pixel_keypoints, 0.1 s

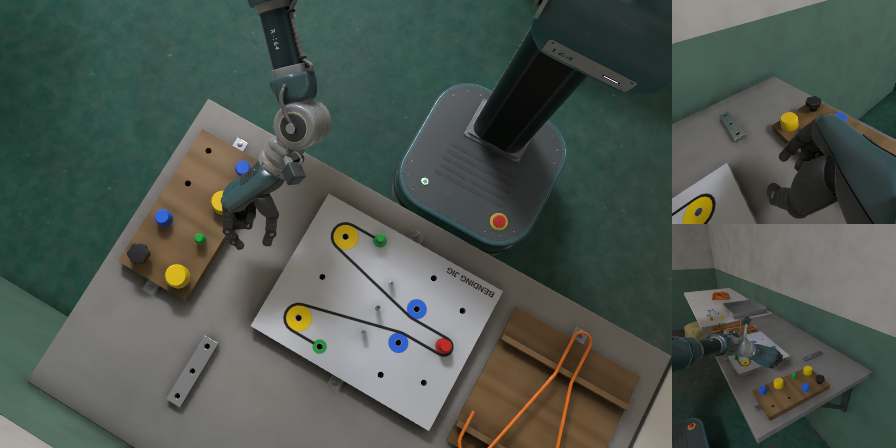R -138 28 1106, 8 82 57, -99 10 -1, 17, tips 15 25 124, 15 69 126, 7 44 74, -10 41 66, -21 39 60. Base. Camera 1184, 0 -18 -98

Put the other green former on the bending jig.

R377408505397501505378502505t500500500i500500500m500500500r500500499l499500499 B500500500
